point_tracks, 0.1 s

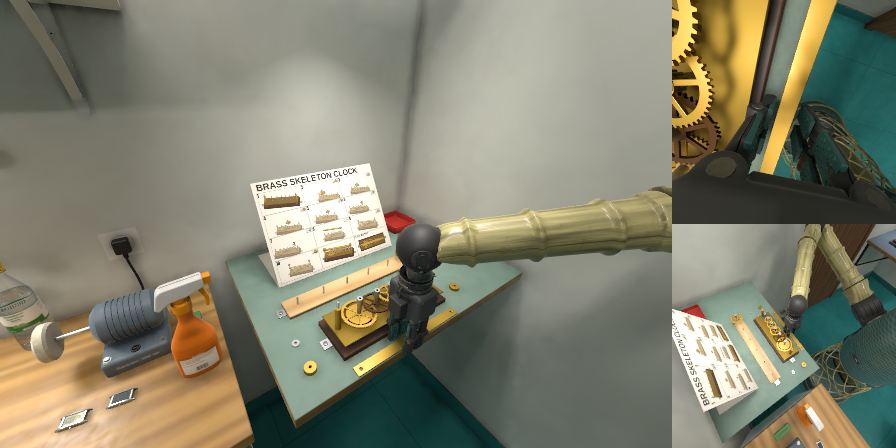R 151 246 573, 0 89 46, 53 39 -75, 31. Base. Camera 1350, 0 -89 -46
0: (411.4, 293.8, 0.518)
1: (395.9, 327.6, 0.592)
2: (413.0, 344.3, 0.554)
base: (0.000, 0.000, 0.000)

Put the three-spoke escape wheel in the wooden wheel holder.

0: (411.9, 290.9, 0.515)
1: (395.3, 324.4, 0.592)
2: (414.6, 342.9, 0.549)
